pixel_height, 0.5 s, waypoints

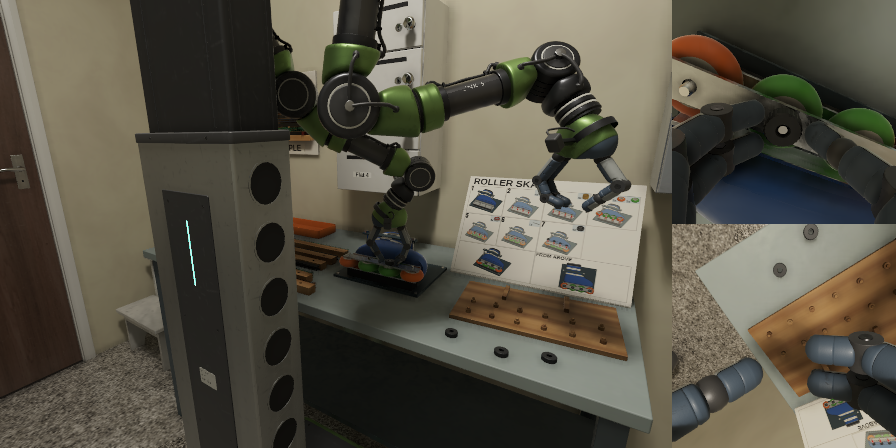R 397 147 599, 0 100 0, -52 0 85, 24, tips 0 -21 129, 12 20 131, -12 20 131. L 133 341 911, 1 100 0, -96 1 29, 25, tips 0 22 145, 12 -21 146, -12 -20 146. Base. Camera 426, -1 26 97, 100 3 0

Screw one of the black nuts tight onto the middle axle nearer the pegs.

R573209279500500500499t500499500i500500501m500501500 L388257083499447501499t500499500i500500501m500500500 B500500500
